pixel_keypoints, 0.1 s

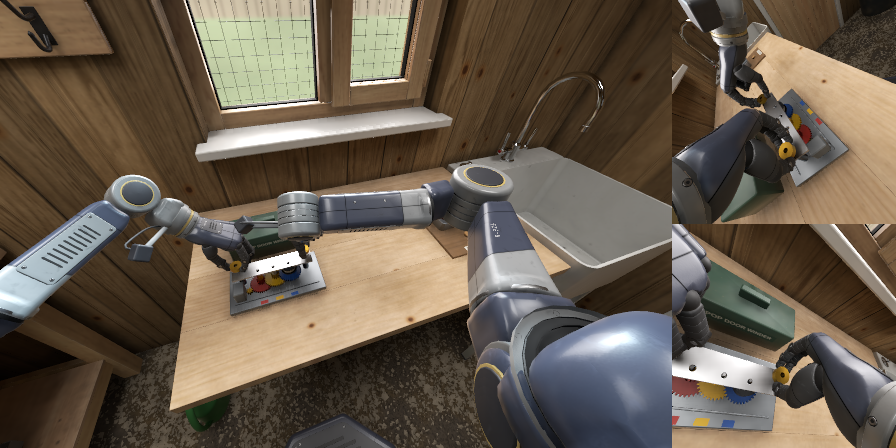R -83 63 595, -1 73 68, -7 -68 73, 19, tips 14 29 124, 23 63 125, 6 63 125, -10 43 56, -22 41 51. L -239 98 556, 0 72 69, -98 13 -15, 18, tips 15 -31 124, 25 -64 125, 6 -63 126, -10 -42 56, -22 -42 51. Base. Head -18 43. Camera 544, 0 -72 -69

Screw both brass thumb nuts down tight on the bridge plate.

R462482501466540510468529493t501505499i500498500m500498500r500500500l501499501 L382507499394562501404560494t501495499i499503499m500503499r500500500l500500500 B500500500
